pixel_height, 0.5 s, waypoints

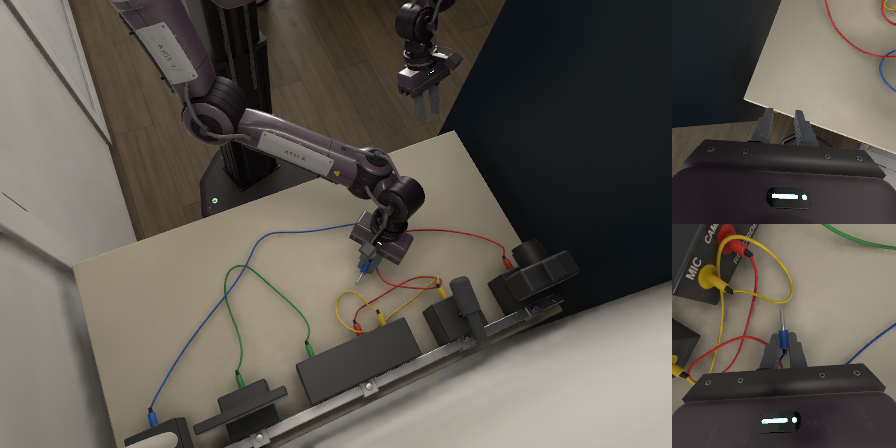R 136 928 284, -17 94 -30, -87 0 50, 13. L 279 870 633, 32 86 -39, -78 0 -63, 30. Base. Camera 975, 7 92 37, 100 -8 0

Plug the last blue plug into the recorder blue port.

R347268084500463501488 L428112105500500500500 B500500500
